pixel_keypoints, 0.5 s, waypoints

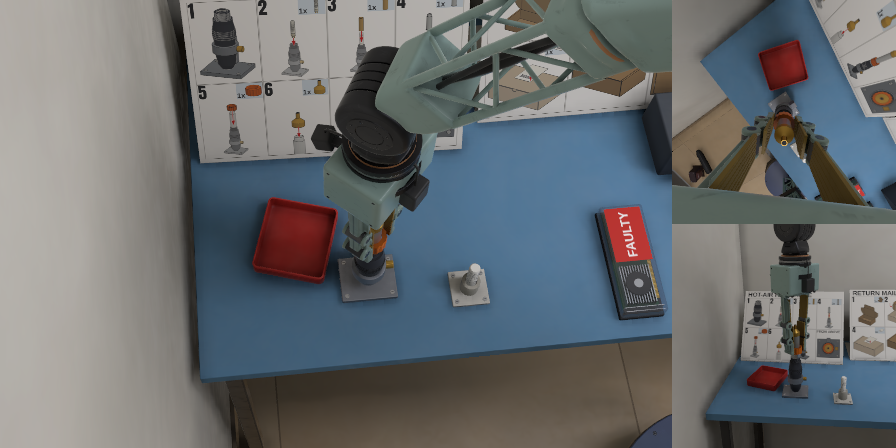R 49 13 1301, -1 41 91, 59 -73 34, 38. Camera 1362, 1 -42 -91

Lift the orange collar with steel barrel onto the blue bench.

R544366400535446413544429404
